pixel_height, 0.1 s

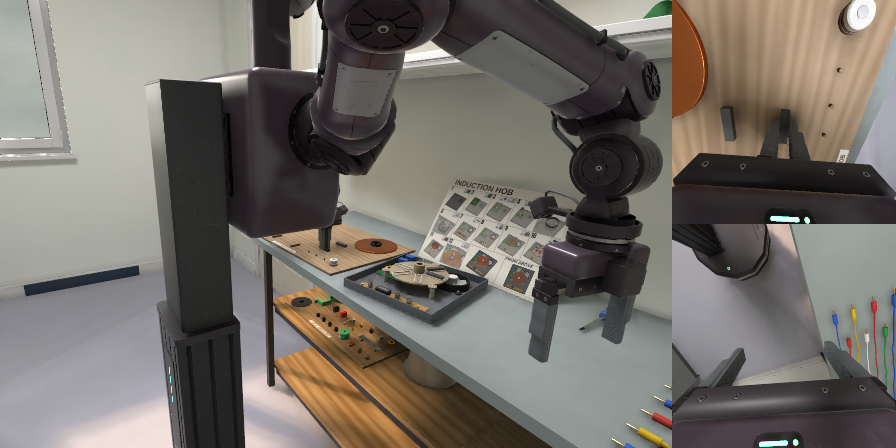R 296 253 411, 0 100 0, 94 0 34, 110. L -29 440 1285, 0 100 0, -79 0 -61, 12. Base. Camera 466, 1 27 96, 100 -2 0

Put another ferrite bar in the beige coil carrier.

R577339213 L326241043500504499497 B500500500
